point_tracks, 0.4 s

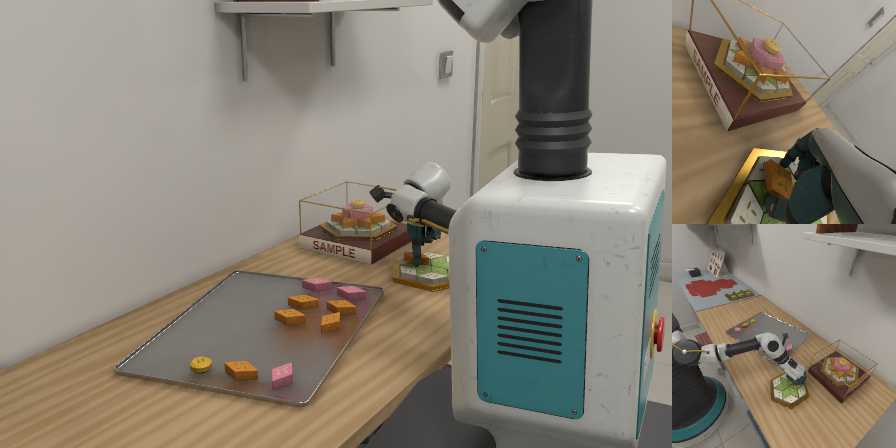R 178 69 1595, 1 94 34, 8 -34 94, 24, tips 15 20 125, 15 74 125, 6 44 73, -10 40 64, -21 38 58. Base. Camera 610, -2 -95 -32
0: (416.8, 202.8, 1.554)
1: (415.5, 258.1, 1.574)
2: (415.0, 250.6, 1.615)
3: (0.015, 0.020, 0.125)
4: (0.015, 0.074, 0.125)
5: (0.006, 0.044, 0.073)
6: (-0.010, 0.040, 0.064)
7: (-0.021, 0.038, 0.058)
base: (0.000, 0.000, 0.000)

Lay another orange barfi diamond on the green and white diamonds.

0: (416.8, 201.2, 1.552)
1: (415.5, 256.5, 1.572)
2: (415.0, 249.0, 1.614)
5: (0.006, 0.044, 0.074)
6: (-0.010, 0.040, 0.066)
7: (-0.021, 0.039, 0.060)
